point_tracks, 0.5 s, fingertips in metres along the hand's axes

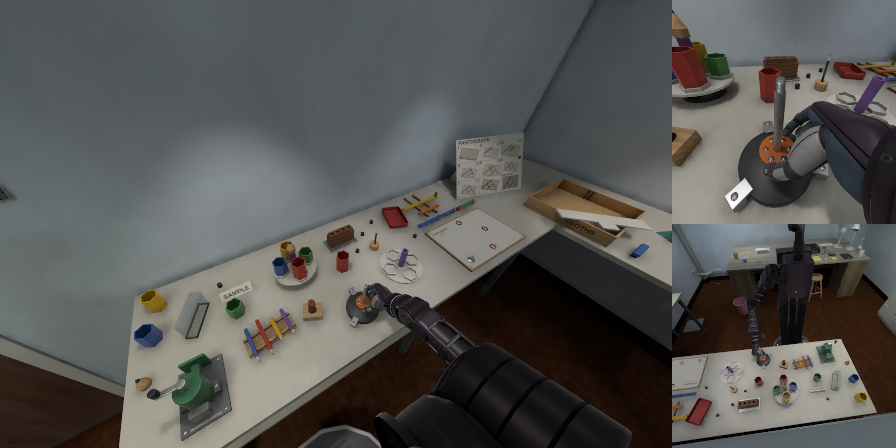R 93 247 720, -58 56 59, 11 -67 74, 28, tips 13 10 105, 13 64 105, 5 38 53, -8 36 47, -18 35 43. Base. Head -31 42. Camera 710, 0 -74 -67
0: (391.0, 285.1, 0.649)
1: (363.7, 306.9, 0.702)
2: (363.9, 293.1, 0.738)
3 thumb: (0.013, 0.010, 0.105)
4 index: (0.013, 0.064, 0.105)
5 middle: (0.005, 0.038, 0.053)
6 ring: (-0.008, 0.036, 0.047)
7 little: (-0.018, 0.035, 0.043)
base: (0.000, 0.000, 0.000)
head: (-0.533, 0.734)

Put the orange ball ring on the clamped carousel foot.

0: (390.6, 286.5, 0.652)
1: (363.4, 305.7, 0.711)
2: (363.7, 296.2, 0.736)
3 thumb: (0.014, 0.017, 0.104)
4 index: (0.013, 0.058, 0.104)
5 middle: (0.005, 0.037, 0.053)
6 ring: (-0.008, 0.035, 0.047)
